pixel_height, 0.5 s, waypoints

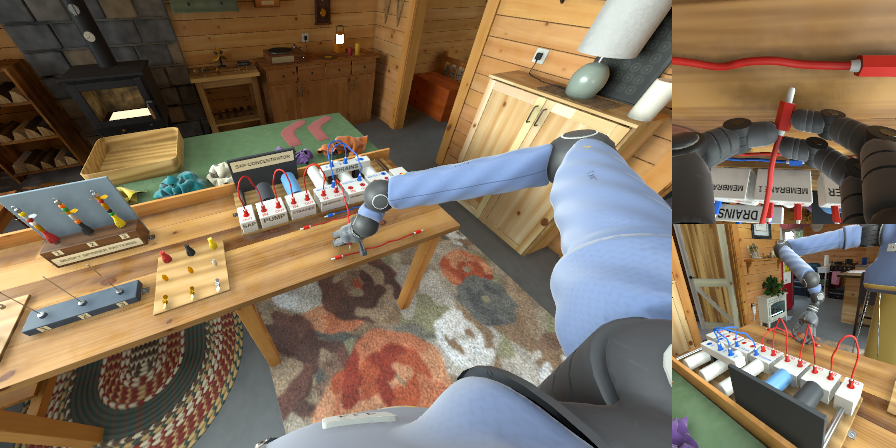R 53 736 647, -14 84 53, -96 1 -27, 5, tips 0 -17 158, 15 15 160, -15 6 159. Base. Head -16 46. Camera 762, 0 71 70, 100 0 0

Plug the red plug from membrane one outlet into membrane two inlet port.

R348224058511492505495t500503499i500497499m500499499 B500500500
